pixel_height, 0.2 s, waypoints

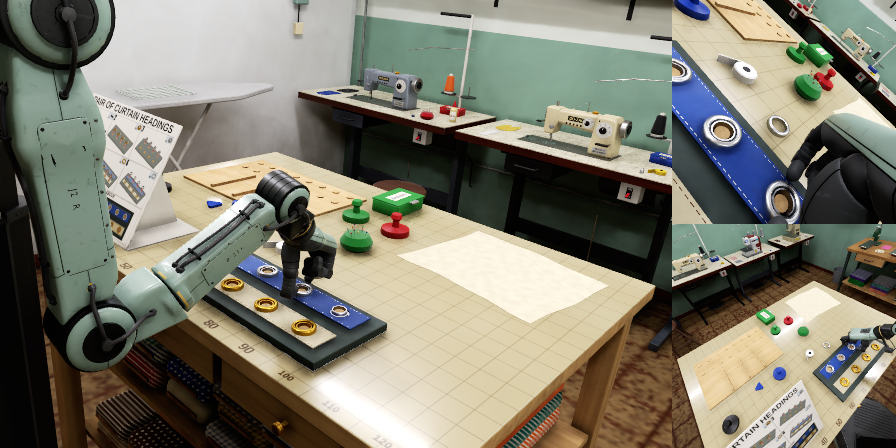R -24 563 1043, 0 100 0, 45 0 89, 26, tips 22 25 129, 23 86 130, 8 54 77, -14 52 68. Base. Camera 595, 3 37 93, 100 -7 0

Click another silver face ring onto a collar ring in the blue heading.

R304270066500495500504t500497500i500504500m500498506r500499505 B500500500
